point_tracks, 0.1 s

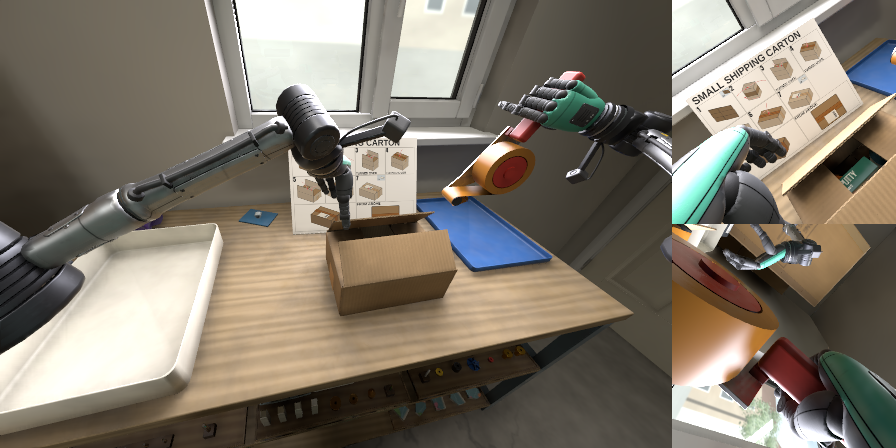R 382 -260 486, -52 -61 60, -81 13 -57, 0, tips 24 66 106, 22 69 126, 5 29 83, -9 27 72, -17 26 79. L 20 -35 454, 17 76 63, -4 64 -76, 84, tips 15 3 125, 21 -96 126, 4 -96 125, -12 -97 122, -27 -94 107. Base. Head -12 26. Camera 468, 4 -80 -60
0: (576.1, 121.3, 0.413)
1: (513.1, 103.8, 0.491)
2: (509.7, 102.1, 0.480)
3: (0.024, 0.066, 0.106)
4: (0.022, 0.069, 0.126)
5: (0.005, 0.029, 0.083)
6: (-0.009, 0.027, 0.072)
7: (-0.017, 0.026, 0.079)
10: (334.9, 148.2, 0.378)
11: (344.8, 222.1, 0.414)
12: (345.1, 191.7, 0.493)
13: (0.015, 0.003, 0.125)
14: (0.021, -0.096, 0.126)
15: (0.004, -0.096, 0.125)
16: (-0.012, -0.097, 0.122)
17: (-0.027, -0.094, 0.107)
base: (0.000, 0.000, 0.000)
head: (-0.211, 0.449)

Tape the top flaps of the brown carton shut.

0: (583.1, 145.7, 0.418)
1: (515.5, 127.2, 0.494)
2: (512.7, 127.0, 0.482)
3: (0.025, 0.078, 0.096)
4: (0.021, 0.060, 0.125)
5: (0.006, 0.029, 0.078)
6: (-0.009, 0.028, 0.069)
7: (-0.012, 0.025, 0.074)
10: (352.6, 155.4, 0.395)
11: (357.1, 226.8, 0.426)
12: (362.2, 197.8, 0.506)
13: (0.016, 0.003, 0.125)
15: (0.004, -0.097, 0.125)
17: (-0.028, -0.097, 0.106)
